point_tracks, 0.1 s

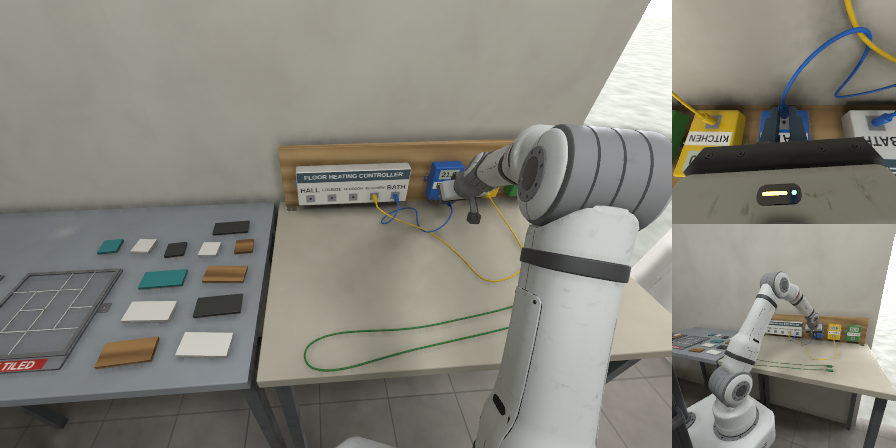R 331 -71 856, 2 19 98, -99 11 0, 13. Base. Head 14 40. Camera 558, 0 -77 -64
0: (464.8, 186.1, 0.739)
1: (453.2, 198.4, 0.856)
2: (442.2, 199.6, 0.856)
base: (0.000, 0.000, 0.000)
head: (0.246, 0.699)

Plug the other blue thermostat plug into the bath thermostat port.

0: (464.7, 184.3, 0.743)
1: (450.9, 197.0, 0.860)
2: (444.2, 197.8, 0.860)
